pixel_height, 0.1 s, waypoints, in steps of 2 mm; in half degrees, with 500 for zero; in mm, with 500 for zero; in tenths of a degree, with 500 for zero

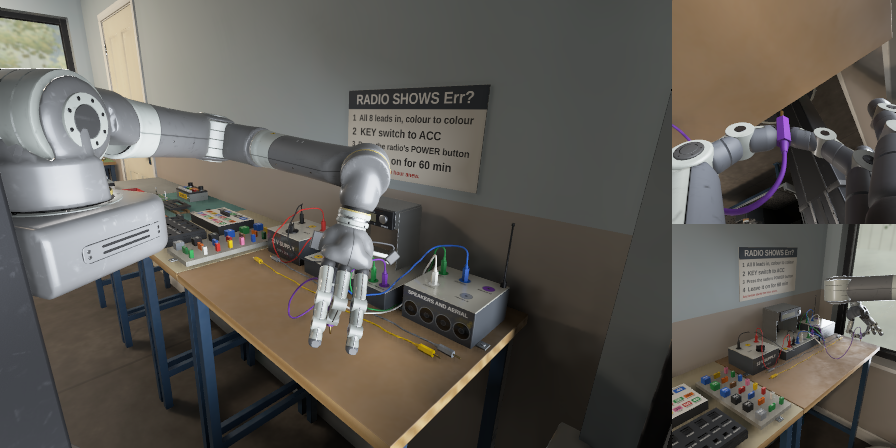R -11 362 587, -24 94 -25, 14 -22 -97, 7, tips 0 -18 157, 30 98 176, 0 13 160, -30 99 175. Base. Camera 1323, 0 29 96, 100 -1 0

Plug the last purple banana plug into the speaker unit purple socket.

R356285508504546499493t500506497i500500500m500489495r500500500 B499500500
